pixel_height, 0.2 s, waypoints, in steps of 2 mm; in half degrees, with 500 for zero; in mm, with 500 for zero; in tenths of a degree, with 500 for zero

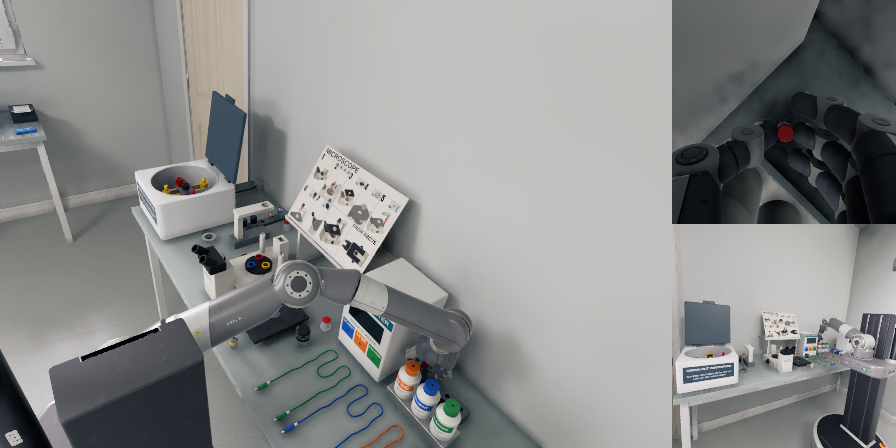R 389 979 761, 8 93 35, 98 -2 -17, 11, tips 0 -17 174, 30 14 177, 0 17 178, -30 16 177. Base. Camera 1844, 7 56 83, 99 -12 0

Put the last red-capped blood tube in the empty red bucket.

R426362432500500500489t500506498i500497499m500494498r500497500 B500500500
